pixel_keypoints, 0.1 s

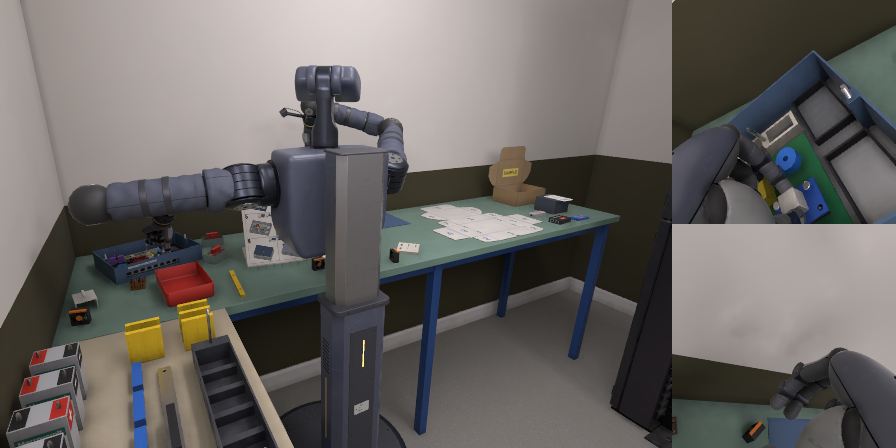R -111 -279 1572, -1 95 30, 0 -30 95, 29, tips 15 25 124, 24 69 125, 7 69 125, -10 40 66, -21 39 60. L -584 92 1318, -2 95 31, 72 23 -65, 4, tips 16 -35 124, 16 -62 125, 7 -45 63, -10 -43 56, -22 -42 50. Base. Camera 547, 1 -95 -31

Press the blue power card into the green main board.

R472351500t500500500i501500499r500500500l500500500 L326491502331542504329540499t502485495i502515495m500500500r500500500l500500500 B500500500
